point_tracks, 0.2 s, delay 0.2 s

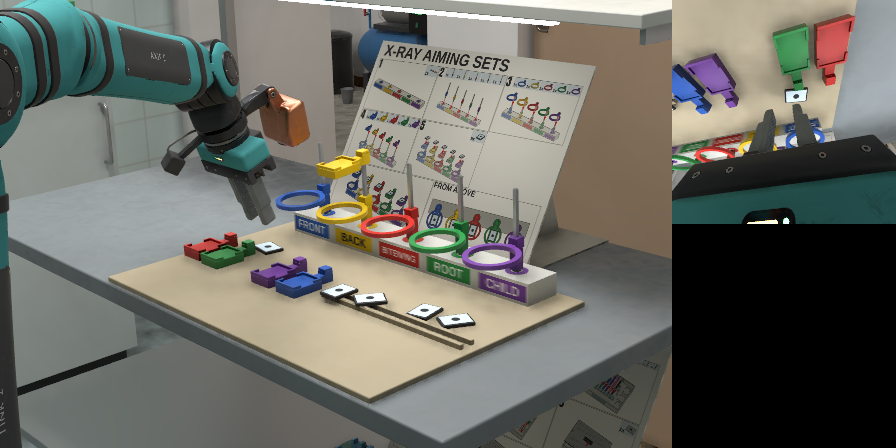R -110 -17 1594, 31 80 51, -65 -21 73, 25. Camera 545, -4 -95 -31
0: (227.6, 140.2, 1.534)
1: (267.6, 214.3, 1.578)
2: (248.6, 208.1, 1.611)

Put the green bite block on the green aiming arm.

0: (214.0, 150.3, 1.556)
1: (253.0, 223.7, 1.600)
2: (234.3, 217.5, 1.632)
